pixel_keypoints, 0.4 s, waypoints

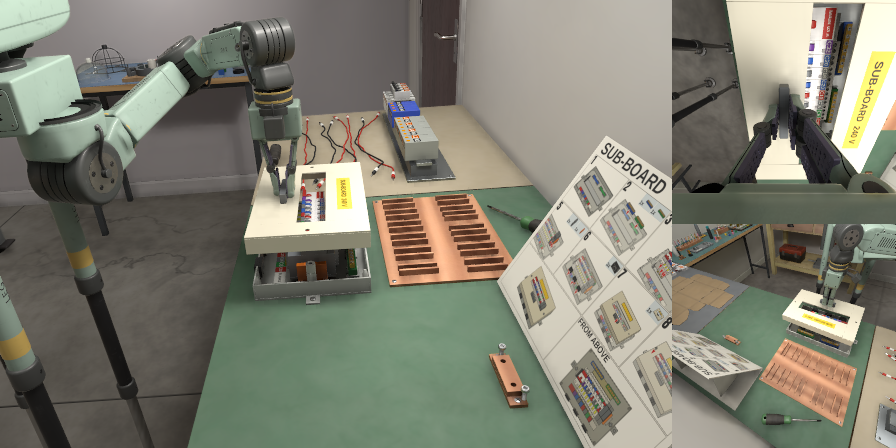R -94 -71 956, 6 89 46, 100 -6 -1, 11. Base. Camera 527, -6 -88 -47

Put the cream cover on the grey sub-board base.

R441362525442457523453455524 B500500500
